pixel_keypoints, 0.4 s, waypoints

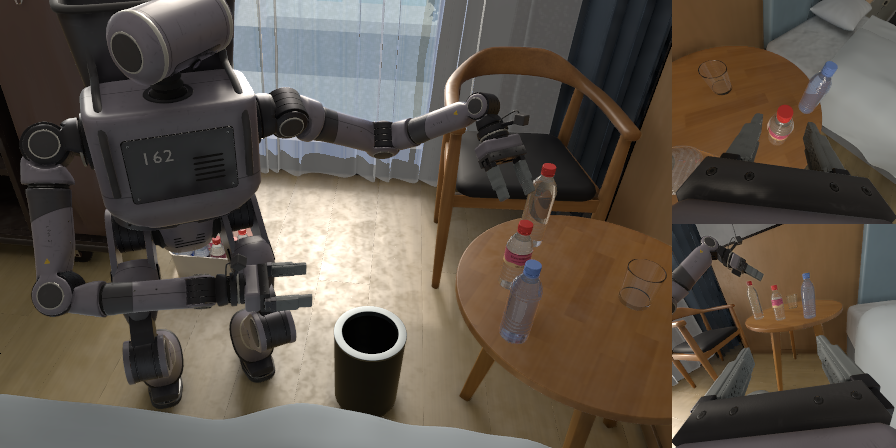R -68 126 1223, 98 -5 17, 16 60 -78, 88. L 395 -72 1281, 30 93 -19, -91 23 -33, 58. Camera 1533, 2 -80 -60

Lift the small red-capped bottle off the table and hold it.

R409594500 L677421497670501498704497487
